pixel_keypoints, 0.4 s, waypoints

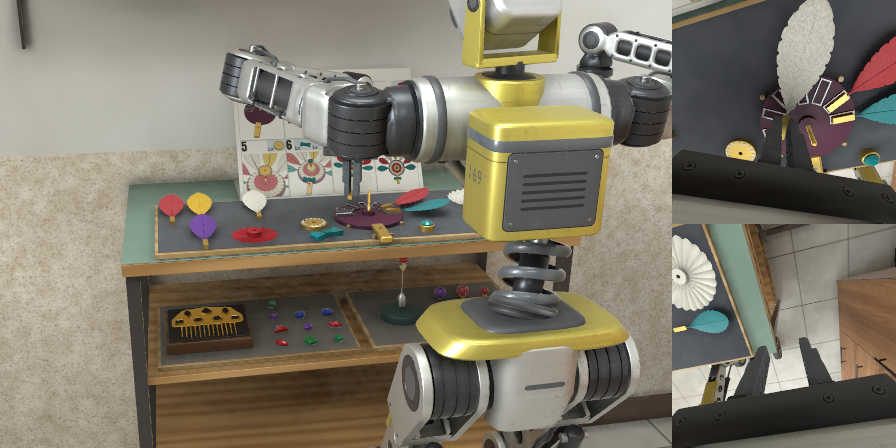R 515 -169 1671, -1 94 34, 98 -6 21, 38. L 33 -70 1671, -1 94 33, 97 10 -24, 7. Base. Camera 561, 1 -94 -34

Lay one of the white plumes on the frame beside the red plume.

R754289500 L540363519543447519534447519 B500500500
